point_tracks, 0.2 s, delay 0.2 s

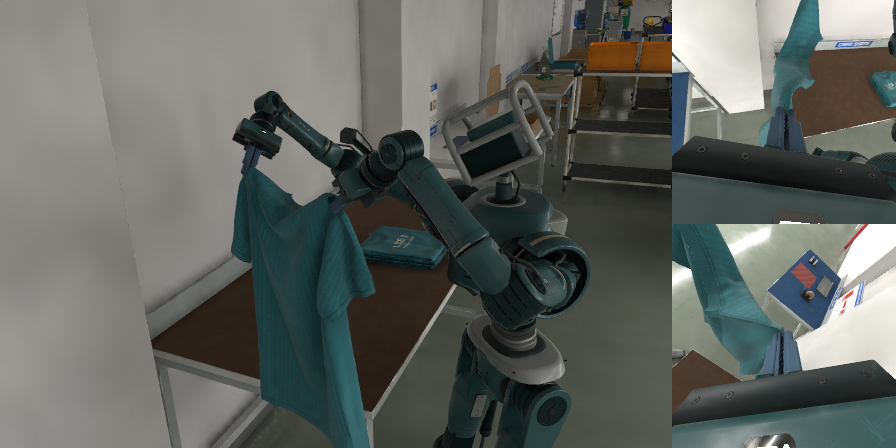R -213 -131 1375, -19 85 -49, -83 -41 -38, 3. L 6 -37 1123, -50 42 75, 74 -24 63, 3. Base. Camera 1829, -5 -93 -37
0: (259.3, 130.6, 1.434)
1: (250.7, 170.9, 1.379)
2: (242.4, 166.8, 1.370)
10: (371.4, 174.6, 1.032)
11: (342.1, 203.1, 1.130)
12: (333.5, 205.6, 1.116)
base: (0.000, 0.000, 0.000)

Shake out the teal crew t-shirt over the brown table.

0: (254.7, 132.1, 1.423)
1: (245.5, 172.6, 1.367)
2: (238.1, 168.8, 1.359)
10: (370.7, 175.9, 1.025)
11: (341.7, 204.7, 1.123)
12: (332.2, 207.5, 1.107)
